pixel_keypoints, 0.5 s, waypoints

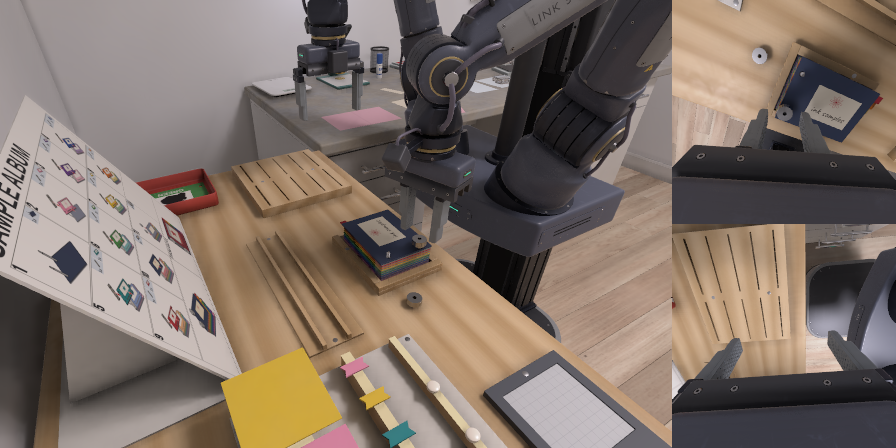R -11 -234 786, 2 83 56, 88 -28 38, 110. L 127 4 579, 3 83 56, -72 -38 59, 40. Base. Camera 413, -2 -83 -56

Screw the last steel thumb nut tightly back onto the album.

R492230500 L591404457562524420603512506 B500500500
